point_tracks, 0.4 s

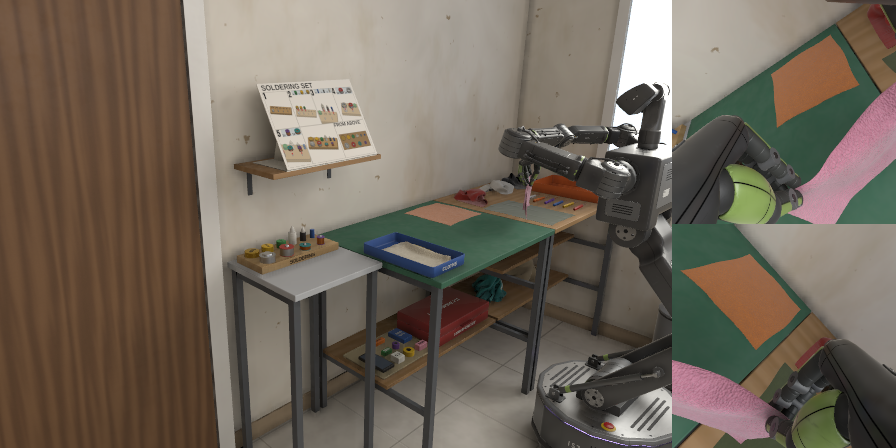R 827 -198 2298, 0 95 31, -85 -16 50, 0, tips 15 34 124, 21 47 125, 4 48 125, -12 47 121, -28 49 109. L 759 -164 2119, -2 95 31, 83 19 -52, 0, tips 15 -36 126, 21 -50 125, 4 -49 127, -13 -47 122, -28 -49 109. Base. Camera 711, 0 -95 -31
0: (530.6, 149.0, 2.262)
1: (530.0, 177.1, 2.293)
2: (525.2, 176.6, 2.303)
3: (0.015, 0.034, 0.124)
4: (0.021, 0.047, 0.125)
5: (0.004, 0.048, 0.125)
6: (-0.012, 0.047, 0.121)
7: (-0.028, 0.049, 0.109)
10: (530.7, 151.4, 2.082)
11: (529.3, 181.8, 2.114)
12: (524.2, 181.1, 2.125)
13: (0.015, -0.036, 0.126)
14: (0.021, -0.050, 0.125)
15: (0.004, -0.049, 0.127)
16: (-0.013, -0.047, 0.122)
17: (-0.028, -0.049, 0.109)
base: (0.000, 0.000, 0.000)

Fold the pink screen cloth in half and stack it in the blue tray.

0: (530.6, 148.4, 2.262)
1: (529.9, 176.5, 2.294)
2: (525.1, 176.0, 2.304)
3: (0.017, 0.050, 0.119)
4: (0.020, 0.038, 0.120)
5: (0.004, 0.044, 0.123)
10: (530.8, 151.0, 2.082)
11: (529.5, 181.4, 2.115)
12: (524.3, 180.7, 2.125)
13: (0.017, -0.059, 0.117)
14: (0.020, -0.041, 0.122)
15: (0.005, -0.042, 0.123)
17: (-0.027, -0.050, 0.109)
